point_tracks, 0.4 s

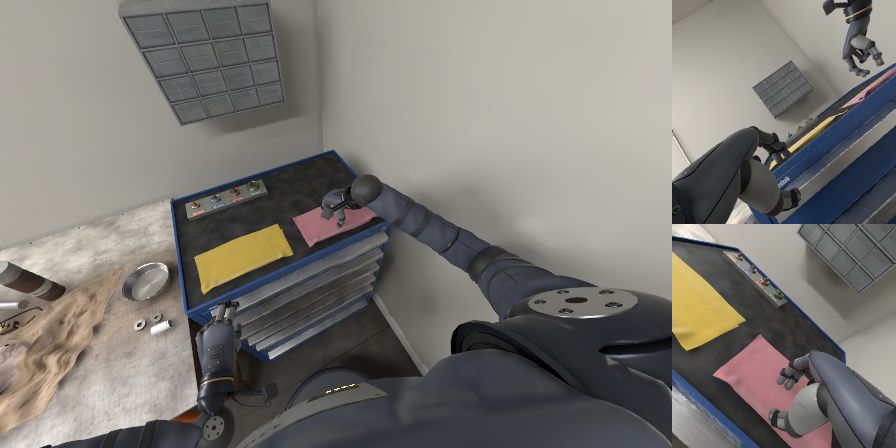R -5 -14 719, 0 62 79, -61 -63 49, 33, tips 15 23 125, 24 71 126, 6 71 125, -10 40 66, -22 39 60. L -255 237 579, -18 -13 98, 17 97 16, 44, tips 15 -18 125, 24 -76 126, 6 -77 126, -10 -40 66, -22 -39 59. Base. Head -20 52. Camera 1577, 0 -62 -79
0: (333.2, 190.7, 0.625)
1: (338.5, 223.8, 0.706)
2: (328.3, 213.4, 0.732)
3: (0.015, 0.023, 0.125)
4: (0.024, 0.071, 0.126)
5: (0.006, 0.071, 0.125)
6: (-0.010, 0.040, 0.066)
7: (-0.022, 0.039, 0.060)
10: (219.5, 347.7, 0.462)
11: (237.2, 327.8, 0.584)
12: (231.2, 305.0, 0.574)
13: (0.015, -0.018, 0.125)
14: (0.024, -0.076, 0.126)
15: (0.006, -0.077, 0.126)
16: (-0.010, -0.040, 0.066)
17: (-0.022, -0.039, 0.059)
base: (0.000, 0.000, 0.000)
head: (-0.349, 0.906)

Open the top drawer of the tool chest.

0: (333.8, 190.4, 0.626)
1: (339.0, 223.5, 0.707)
2: (328.8, 213.0, 0.733)
6: (-0.010, 0.040, 0.065)
7: (-0.021, 0.039, 0.060)
10: (231.0, 367.6, 0.496)
11: (243.2, 331.8, 0.617)
12: (236.5, 314.8, 0.589)
17: (-0.021, -0.039, 0.060)
base: (0.000, 0.000, -0.001)
